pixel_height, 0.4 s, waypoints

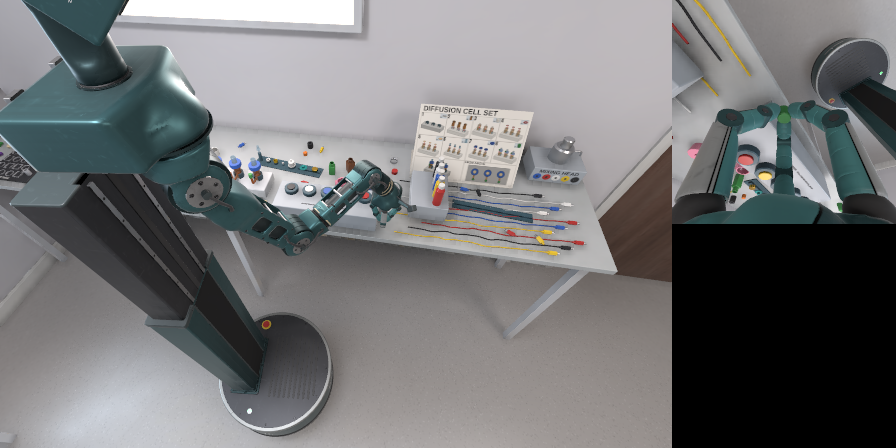R 132 847 682, 0 100 0, -94 0 -34, 10, tips 0 -14 152, 12 7 152, -11 6 152. Base. Camera 986, -3 79 62, 100 3 0

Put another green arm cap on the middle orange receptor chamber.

R383218138500500500490t501514492i486486491m511491493 B375502477
